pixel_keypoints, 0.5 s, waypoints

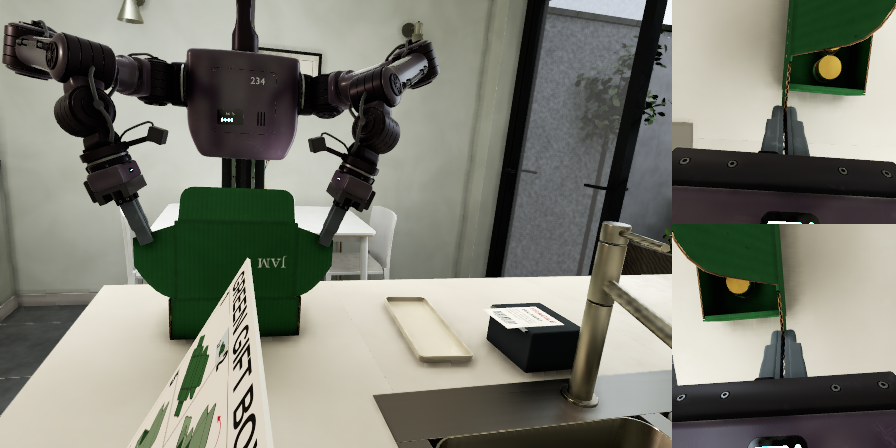R -315 20 702, 31 91 29, 20 23 -95, 2. L -19 25 765, -43 89 13, -20 -23 95, 2. Base. Camera 388, 7 -97 -22

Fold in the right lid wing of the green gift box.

R283411534315512514310515521 L512426527484515510488518518 B500500500
